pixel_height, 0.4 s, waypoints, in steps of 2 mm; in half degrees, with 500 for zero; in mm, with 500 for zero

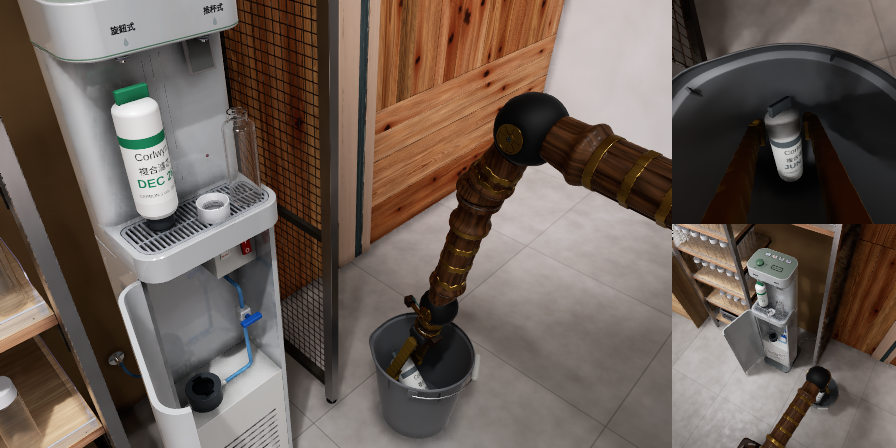R 199 1260 1040, -17 96 22, 80 0 61, 71. Camera 1403, 0 59 81, 100 0 0

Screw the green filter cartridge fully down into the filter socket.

R404364071500500500509
